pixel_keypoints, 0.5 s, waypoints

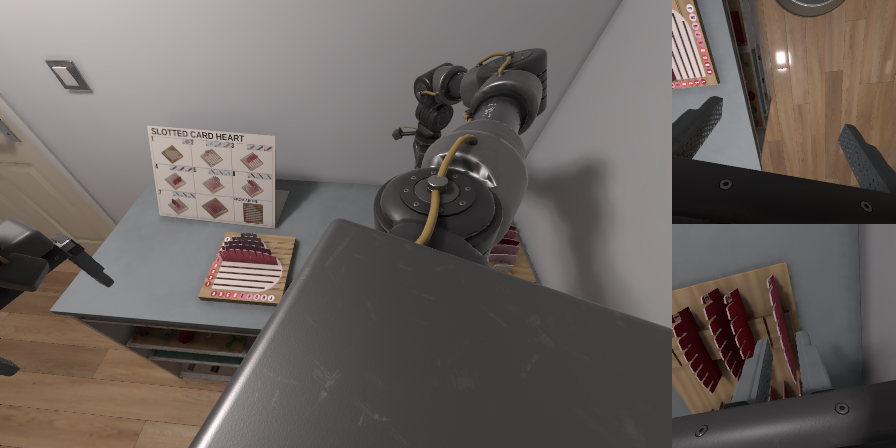R 259 -155 896, 0 66 75, 9 -75 66, 24. L -344 116 346, 0 66 75, -41 69 -60, 110. Base. Head -66 49. Camera 731, 0 -66 -75

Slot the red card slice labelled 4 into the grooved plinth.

R597393521589447520588433519 L133558500 B500500500
